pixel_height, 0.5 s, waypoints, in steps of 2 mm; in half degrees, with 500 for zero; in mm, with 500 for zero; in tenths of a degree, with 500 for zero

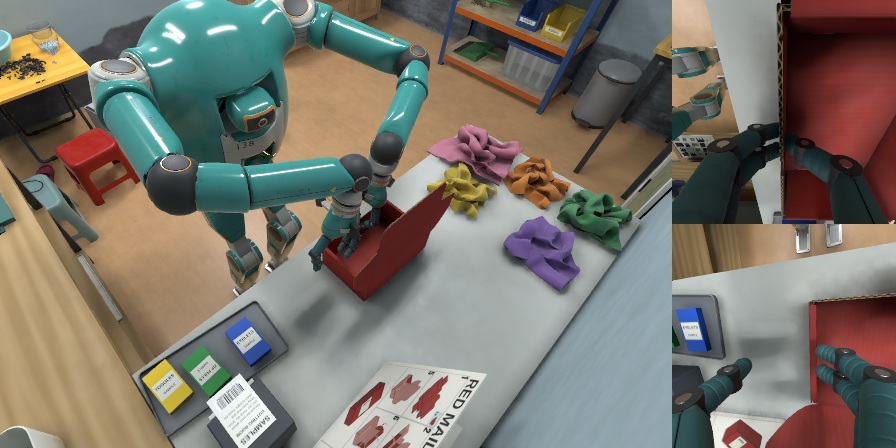R 3 729 467, -16 97 -16, 73 23 65, 66, tips 0 -42 145, 12 41 146, -12 41 147. L 75 799 616, -21 96 -17, 65 1 -76, 0, tips 0 6 144, 12 -8 146, -12 -7 146. Base. Camera 1633, 1 79 61, 100 -2 0

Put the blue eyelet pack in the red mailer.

R285288447509499491501t500500500i500500500m500499500 L359225416500497500500t500473483i500523488m500524487 B499500500
